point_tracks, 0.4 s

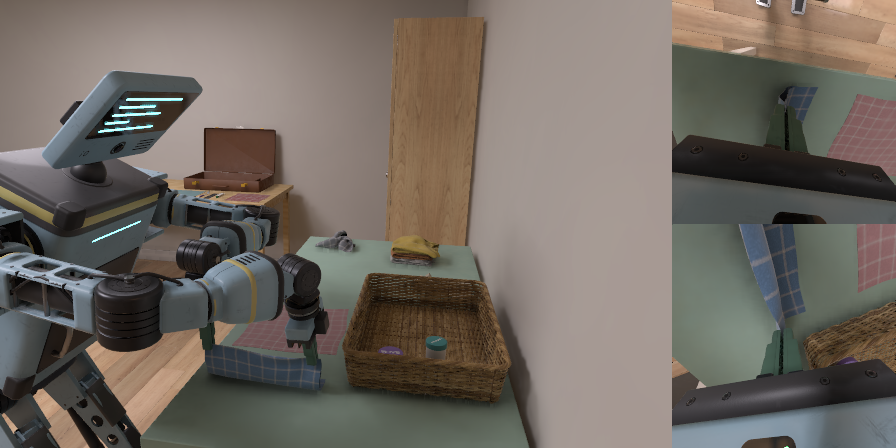R -51 282 1022, 12 89 44, 23 -46 86, 2. L -283 264 1077, 1 94 33, 25 -32 91, 2. Base. Camera 622, 1 -97 -25
0: (302.8, 310.7, 0.969)
1: (309.6, 360.3, 1.012)
2: (312.5, 353.0, 1.031)
10: (202.4, 293.6, 1.037)
11: (210.0, 339.2, 1.087)
12: (205.2, 344.7, 1.067)
base: (0.000, 0.000, 0.000)

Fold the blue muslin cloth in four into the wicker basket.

0: (297.0, 333.8, 0.936)
1: (306.2, 377.8, 0.995)
2: (308.8, 369.8, 1.011)
10: (196.0, 310.5, 1.012)
11: (205.0, 354.7, 1.067)
12: (200.5, 360.4, 1.049)
